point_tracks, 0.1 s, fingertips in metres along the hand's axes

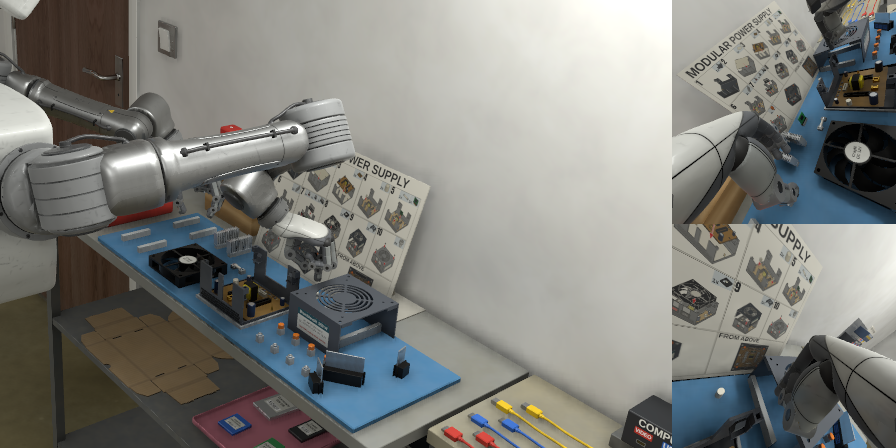R -36 102 1789, 12 91 39, 99 -9 -10, 0, tips 22 47 87, 19 50 134, 6 47 81, -11 44 72. L -307 -32 2011, -9 91 40, -99 -6 -9, 44, tips 14 -21 134, 25 -81 136, 7 -81 136, -11 -43 71. Base. Camera 922, 9 -91 -41
0: (308.7, 218.9, 1.742)
1: (311.6, 275.4, 1.790)
2: (321.7, 274.6, 1.788)
3 thumb: (0.022, 0.047, 0.087)
4 index: (0.019, 0.050, 0.134)
5 middle: (0.006, 0.047, 0.081)
6 ring: (-0.011, 0.044, 0.072)
10: (197.1, 157.0, 1.963)
11: (180.9, 207.4, 2.009)
12: (210.2, 209.1, 2.014)
13 thumb: (0.014, -0.021, 0.134)
14 index: (0.025, -0.081, 0.136)
15 middle: (0.007, -0.081, 0.136)
16 ring: (-0.011, -0.043, 0.071)
base: (0.000, 0.000, 0.000)

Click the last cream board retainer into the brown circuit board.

0: (302.7, 206.0, 1.748)
1: (305.8, 262.7, 1.796)
2: (315.8, 261.9, 1.794)
3 thumb: (0.023, 0.048, 0.087)
4 index: (0.019, 0.053, 0.135)
5 middle: (0.007, 0.047, 0.080)
6 ring: (-0.011, 0.043, 0.072)
10: (196.9, 157.0, 1.963)
11: (180.8, 207.4, 2.009)
12: (210.1, 209.1, 2.015)
13 thumb: (0.014, -0.020, 0.134)
14 index: (0.025, -0.082, 0.135)
